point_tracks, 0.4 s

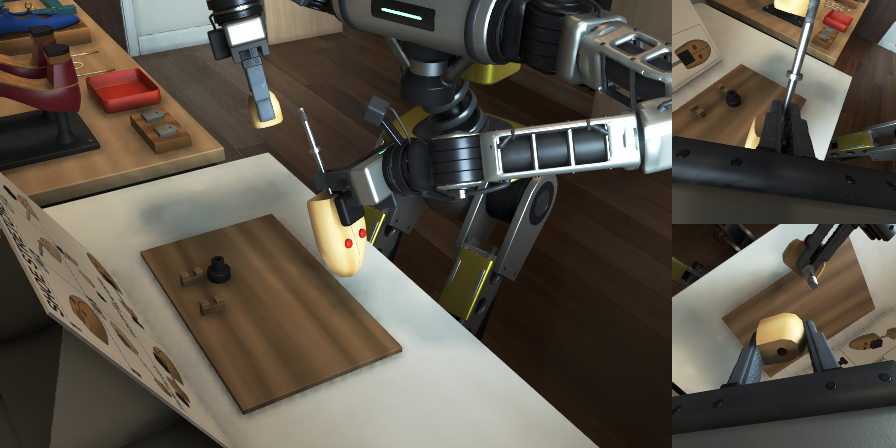R -96 -155 1038, 23 91 35, 18 32 -93, 43. L -12 -60 1035, -73 6 68, 60 -42 68, 7. Base. Camera 1418, 0 -85 -53
0: (238.5, 17.1, 0.995)
1: (260.7, 103.0, 1.067)
2: (265.1, 111.5, 1.009)
10: (396.4, 168.2, 0.953)
11: (332.0, 174.0, 1.044)
12: (319.7, 181.6, 1.026)
base: (0.000, 0.000, 0.000)

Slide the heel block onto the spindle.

0: (249.3, -16.5, 0.960)
1: (267.7, 79.8, 1.014)
2: (293.9, 74.4, 0.975)
10: (396.5, 167.7, 0.952)
11: (330.8, 174.3, 1.041)
12: (321.3, 180.1, 1.028)
